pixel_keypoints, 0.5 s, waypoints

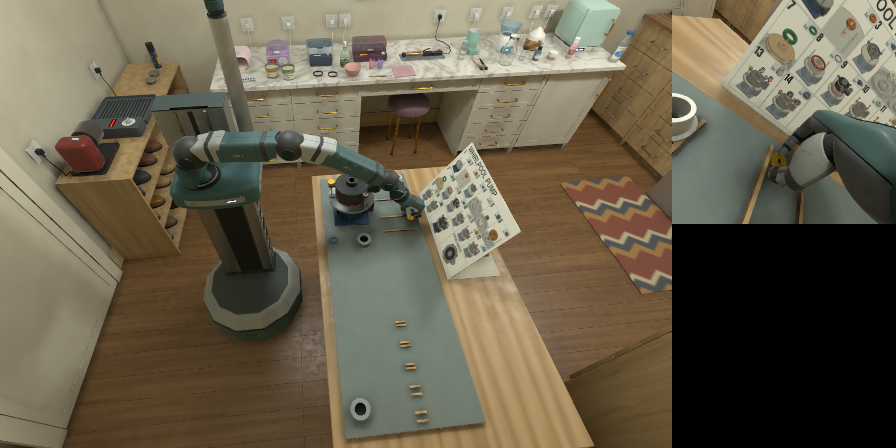R 297 -29 1320, 0 63 78, 100 5 -4, 10, tips 15 28 124, 15 63 125, 6 44 70. Base. Camera 1921, 0 -63 -78

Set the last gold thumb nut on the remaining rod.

R580449483572480484577481485t501515496i501488496m500500495 B500500500
